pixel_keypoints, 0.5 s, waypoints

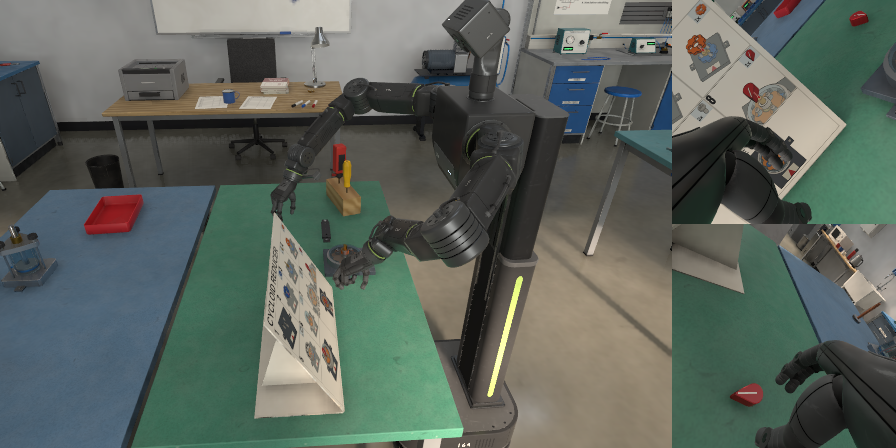R -167 -31 1513, 0 85 52, -64 40 -65, 44, tips 13 11 104, 20 67 106, 6 67 105, -8 34 55, -18 33 50. L 44 162 1219, 0 86 51, 99 5 -9, 42, tips 12 -12 104, 20 -67 105, 5 -67 105, -8 -34 55, -18 -33 50. Base. Camera 854, 0 -86 -51

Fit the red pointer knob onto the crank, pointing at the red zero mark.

R435461504445501507429515500t500500500i500499500m500500500l500500500 L516533500529590500503588501t500500500i500500500m500500500r500500499l500500500
